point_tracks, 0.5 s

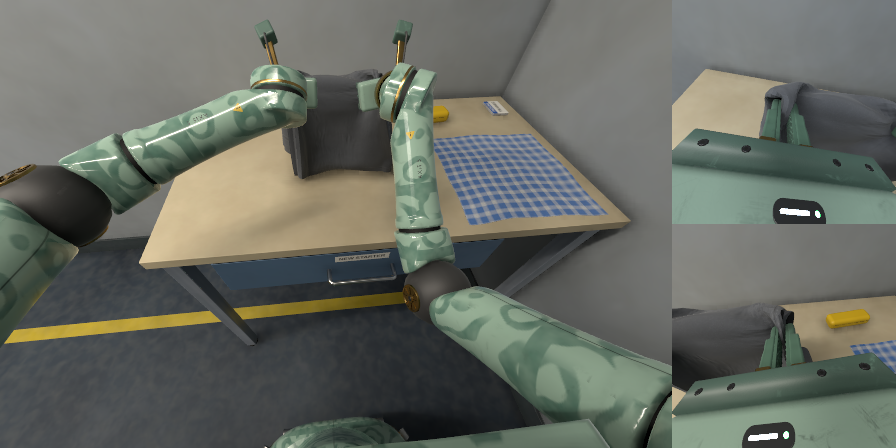R 89 -296 554, -8 -52 85, 98 -20 -3, 7. L -99 -286 539, -9 -53 85, 100 -3 8, 10. Base. Head -6 52. Camera 1266, 0 -62 -79
0: (390.8, 91.2, 0.452)
1: (369.9, 87.7, 0.555)
2: (382.2, 85.1, 0.554)
10: (283.6, 92.9, 0.438)
11: (295.4, 87.5, 0.540)
12: (281.0, 87.4, 0.538)
base: (0.000, 0.000, 0.000)
head: (-0.100, 0.902)

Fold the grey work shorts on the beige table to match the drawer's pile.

0: (395.1, 118.4, 0.444)
1: (373.3, 110.6, 0.547)
2: (384.7, 108.2, 0.546)
10: (285.2, 121.3, 0.430)
11: (295.4, 111.0, 0.533)
12: (283.0, 111.0, 0.531)
